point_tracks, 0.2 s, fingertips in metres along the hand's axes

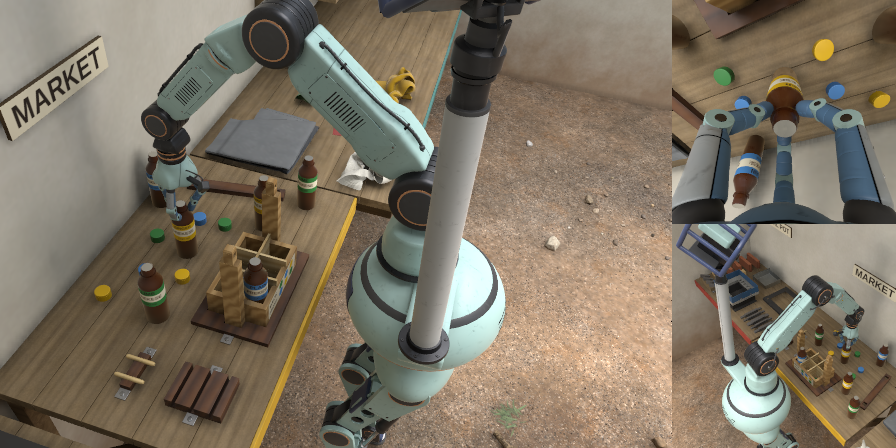R -363 -37 1291, -8 72 69, -91 24 -35, 27, tips 0 -22 146, 21 12 147, -17 10 147. Base. Camera 1041, 8 -72 -69
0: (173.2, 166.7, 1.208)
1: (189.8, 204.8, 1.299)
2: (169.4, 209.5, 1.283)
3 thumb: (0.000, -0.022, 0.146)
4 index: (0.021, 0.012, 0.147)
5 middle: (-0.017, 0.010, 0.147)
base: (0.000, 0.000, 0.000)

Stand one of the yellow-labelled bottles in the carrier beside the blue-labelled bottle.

0: (173.5, 163.8, 1.201)
1: (186.8, 203.0, 1.290)
2: (173.2, 206.2, 1.279)
3 thumb: (0.000, -0.012, 0.143)
4 index: (0.007, 0.004, 0.141)
5 middle: (-0.006, 0.003, 0.141)
